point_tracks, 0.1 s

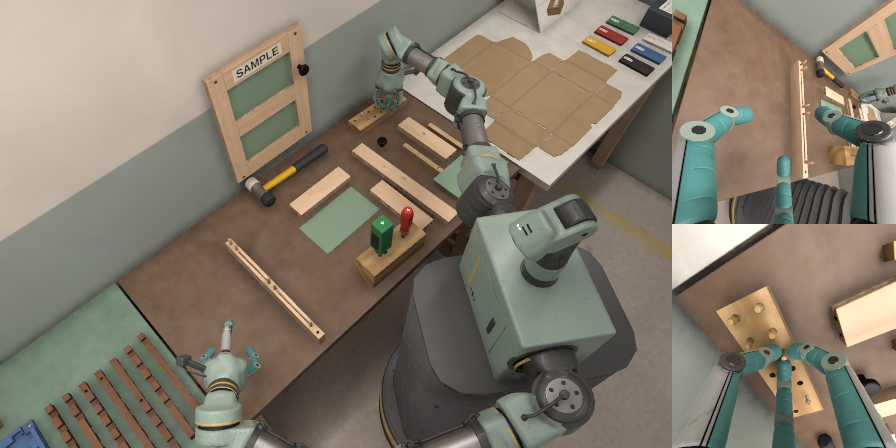R 170 -392 1659, 3 54 84, -22 82 -52, 10, tips 0 -12 147, 12 7 147, -11 6 147. L -231 260 1105, -11 -38 92, 4 -93 -38, 78, tips 0 47 147, 41 -24 147, -40 -24 146. Base. Camera 1233, -3 -54 -84
0: (389.3, 74.5, 1.559)
1: (387.8, 100.1, 1.667)
2: (386.3, 106.5, 1.652)
3: (0.000, -0.012, 0.147)
4: (0.012, 0.007, 0.147)
5: (-0.011, 0.006, 0.147)
10: (223.9, 378.5, 0.994)
11: (228.2, 323.0, 1.086)
12: (229.8, 360.8, 1.123)
13: (0.000, 0.047, 0.147)
14: (0.041, -0.024, 0.147)
15: (-0.040, -0.024, 0.146)
base: (0.000, 0.000, 0.000)

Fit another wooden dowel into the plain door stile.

0: (389.5, 74.7, 1.559)
1: (387.8, 101.1, 1.666)
2: (386.6, 105.8, 1.654)
3: (0.000, -0.007, 0.145)
4: (0.006, 0.004, 0.144)
5: (-0.005, 0.003, 0.144)
10: (223.8, 378.6, 0.994)
11: (228.1, 323.1, 1.086)
12: (229.7, 360.8, 1.123)
